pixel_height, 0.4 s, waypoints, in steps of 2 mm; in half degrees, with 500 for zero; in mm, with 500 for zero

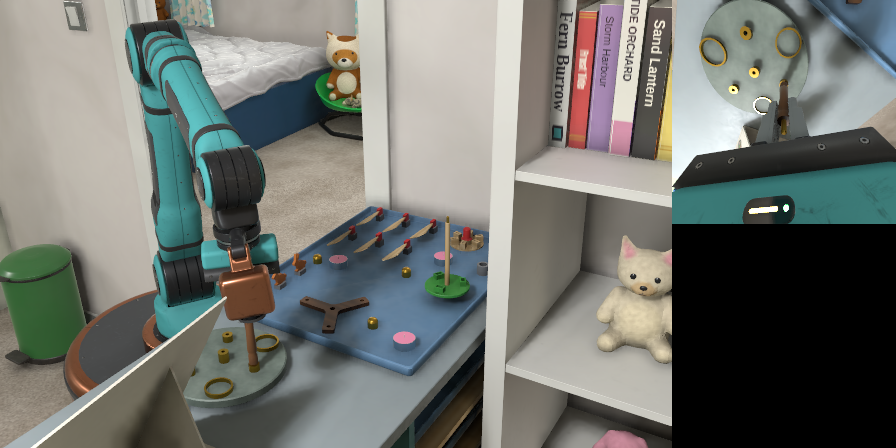R -170 588 967, 0 100 0, 99 0 16, 14. Camera 1494, -2 42 91, 100 6 0

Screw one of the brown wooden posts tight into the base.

R247311453500621500486
